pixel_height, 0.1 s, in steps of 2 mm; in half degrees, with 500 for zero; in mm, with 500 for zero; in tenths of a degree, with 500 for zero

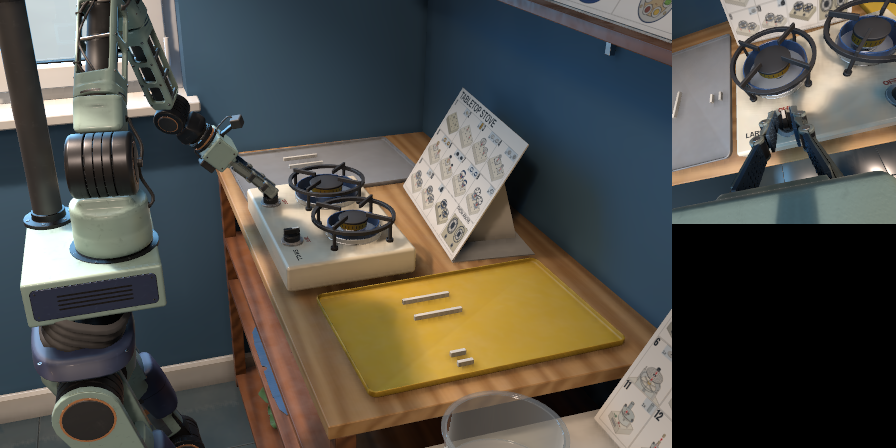R -167 724 1670, 68 70 21, 29 0 -96, 22. Base. Camera 1667, 0 44 90, 100 1 0

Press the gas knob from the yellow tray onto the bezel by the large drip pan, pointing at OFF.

R266186471500500500500 B500500500
